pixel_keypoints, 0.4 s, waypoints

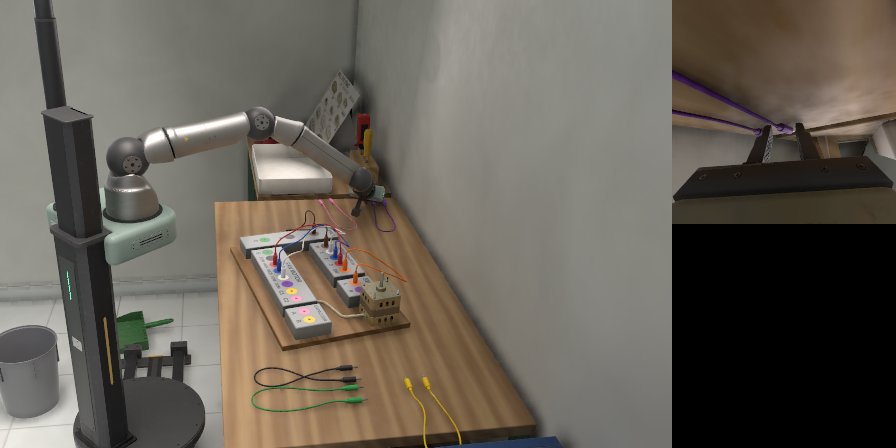R 126 -77 2328, 23 28 93, -94 -19 29, 32. Base. Camera 1805, 5 -90 -43

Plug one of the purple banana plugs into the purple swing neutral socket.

R529449501538467503532466499 B500500500
